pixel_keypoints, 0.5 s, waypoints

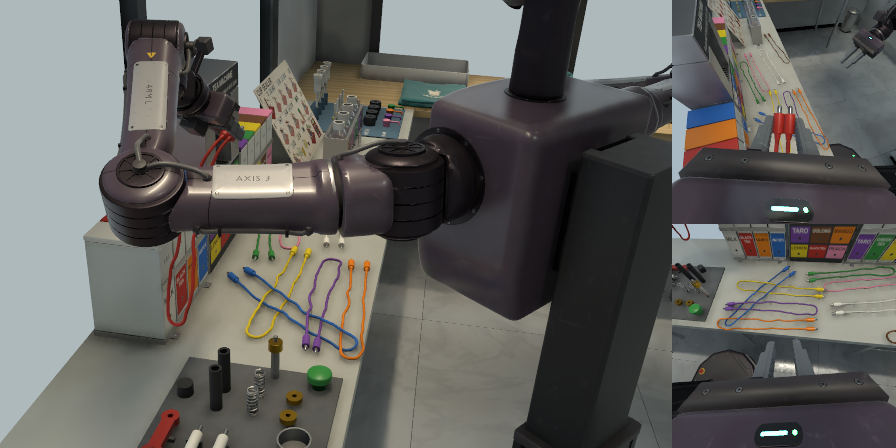R 216 -75 1541, -70 65 30, -3 -44 90, 24. L -189 -164 1267, 33 30 89, 87 26 -41, 30. Base. Camera 1620, 5 -90 -44

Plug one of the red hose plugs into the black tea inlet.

R641390501 L359313501397361506388358496 B523442541
